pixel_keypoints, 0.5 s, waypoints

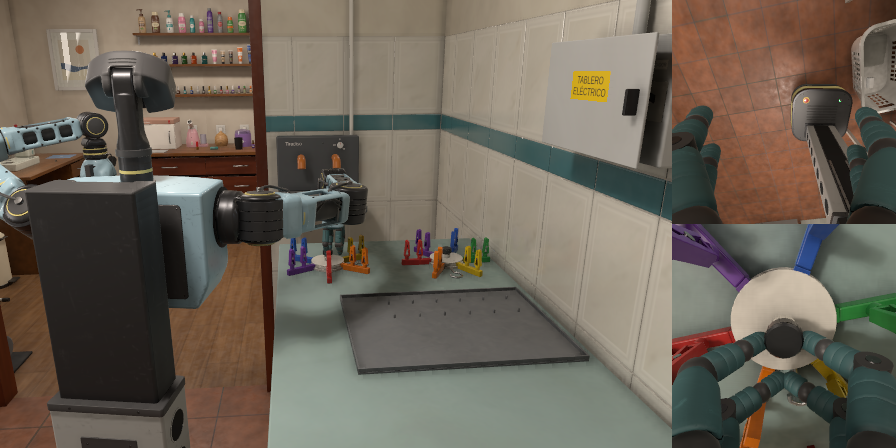R -5 83 1608, 1 96 28, 16 -28 95, 22, tips 18 -19 130, 19 19 130, -19 5 125, -19 -5 126. L -633 -46 1435, 1 96 28, 100 2 -10, 112, tips 19 66 131, 19 -66 131, -19 -66 131, -19 66 131. Base. Camera 582, -1 -96 -28

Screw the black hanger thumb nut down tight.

R496486495493544501498541489t500524490i500464480m500481488r500519488 L262408500 B500500500
